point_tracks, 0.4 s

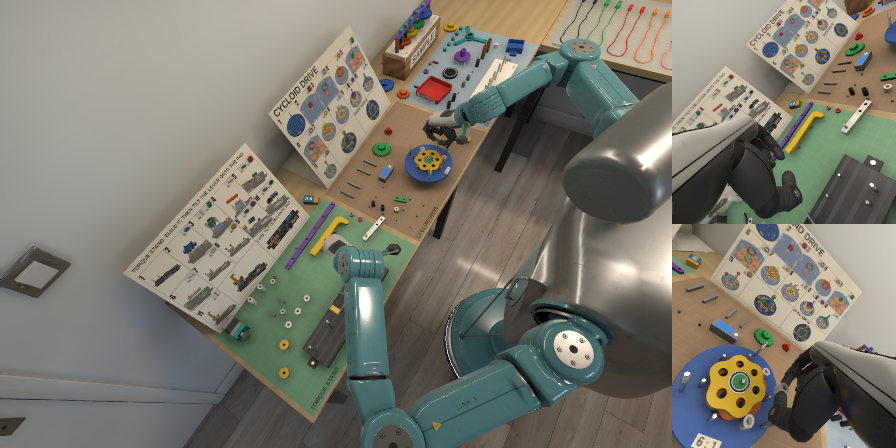R 306 -247 1038, 13 47 87, -69 -59 42, 3, tips 18 34 106, 19 58 108, 7 45 64. L 17 93 853, 13 47 87, 63 64 -44, 10, tips 17 -29 106, 18 -65 107, 6 -43 74. Base. Camera 916, -13 -47 -87
0: (441.8, 111.4, 0.934)
1: (439.3, 143.3, 1.033)
2: (433.2, 139.7, 1.043)
3: (0.018, 0.034, 0.106)
4: (0.019, 0.058, 0.108)
5: (0.007, 0.045, 0.064)
10: (336.0, 239.7, 0.749)
11: (345.8, 264.6, 0.847)
12: (338.1, 256.2, 0.860)
13: (0.017, -0.029, 0.106)
14: (0.018, -0.065, 0.107)
15: (0.006, -0.043, 0.074)
base: (0.000, 0.000, 0.000)

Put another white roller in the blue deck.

0: (441.8, 112.8, 0.936)
1: (438.8, 144.0, 1.037)
2: (433.5, 140.8, 1.045)
3: (0.018, 0.036, 0.104)
4: (0.019, 0.054, 0.106)
10: (336.0, 239.7, 0.749)
11: (345.7, 264.6, 0.847)
12: (338.1, 256.2, 0.860)
13: (0.017, -0.029, 0.107)
14: (0.017, -0.065, 0.107)
15: (0.006, -0.043, 0.073)
